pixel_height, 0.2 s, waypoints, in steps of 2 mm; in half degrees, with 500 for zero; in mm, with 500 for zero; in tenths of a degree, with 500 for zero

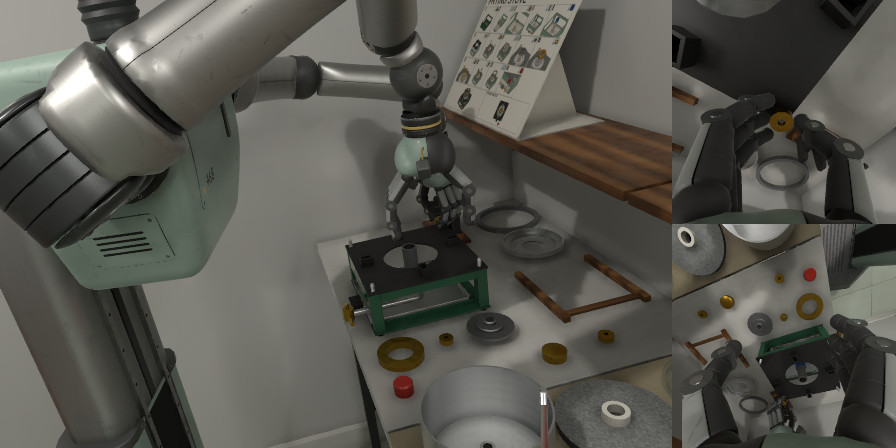R 97 355 802, 0 100 0, -100 0 8, 99, tips 0 -59 145, 23 58 147, 0 58 147, -23 58 147. L 162 522 1196, 0 100 0, -62 0 78, 26, tips 0 20 144, 23 -19 146, 0 -23 147, -23 -19 146. Base. Camera 1448, -7 38 92, 99 17 0

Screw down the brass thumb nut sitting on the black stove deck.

R431220547500500500501t500500500i500500500m500500500r500500500 L438216463500523500497t500497500i500502500m500503500r500502500 B500499500
